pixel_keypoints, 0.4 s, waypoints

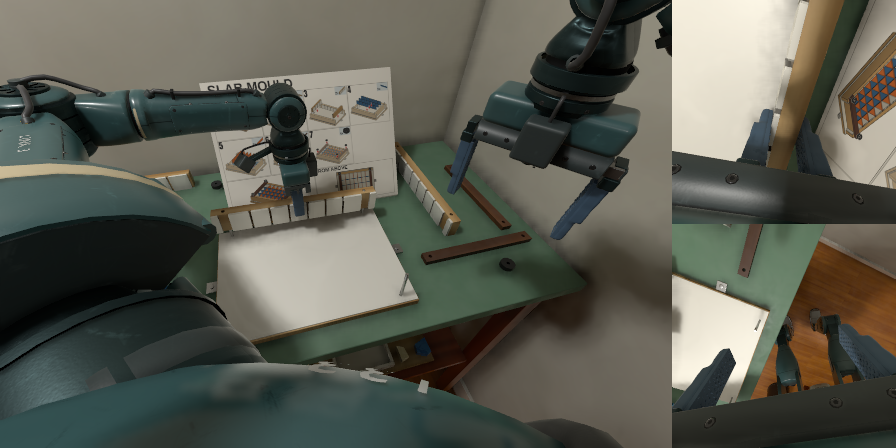R 200 -25 335, 0 70 72, 77 46 -45, 110. L -81 -40 602, 1 70 72, -26 -69 68, 25. Base. Head 40 46. Camera 482, 0 -70 -72

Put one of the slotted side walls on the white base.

R724315499 L455415536462479517463488545 B500500500
